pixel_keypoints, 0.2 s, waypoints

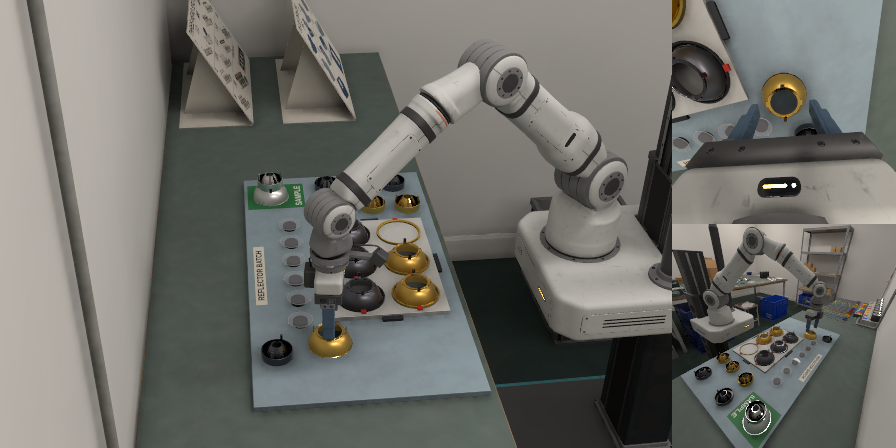R -10 170 1748, 0 84 55, -7 55 -83, 72. Base. Camera 1166, 0 -84 -54

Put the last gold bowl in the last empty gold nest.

R493561502 B500500500
